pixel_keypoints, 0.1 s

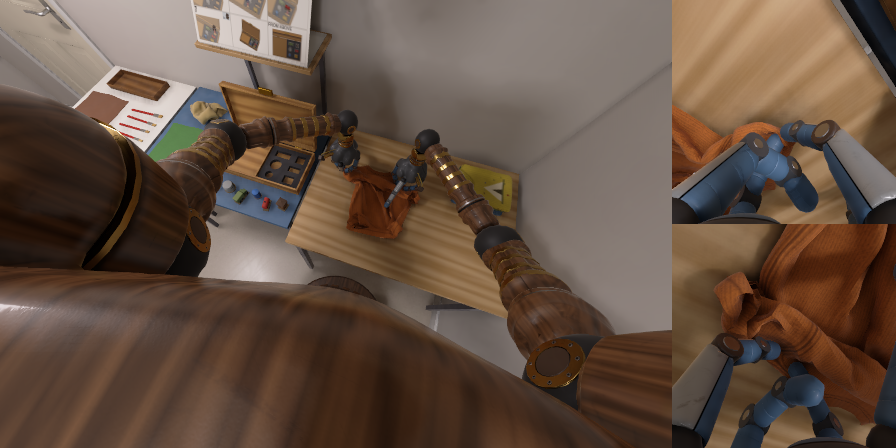R 310 -179 1047, -4 40 92, -79 -58 22, 21, tips 0 -19 177, 140 0 161, 0 21 178, 26 0 113. L 38 -262 1066, 0 36 93, -95 -30 11, 1, tips 0 8 177, -26 0 114, 0 -13 180, -140 0 160. Base. Head 18 69. Camera 931, 0 -36 -93

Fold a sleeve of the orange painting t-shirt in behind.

R574419503568444504562440501t500505503i500500500m500495500r500500501 L508392500506416499508417501t500495497i500500500m500508496r500500500
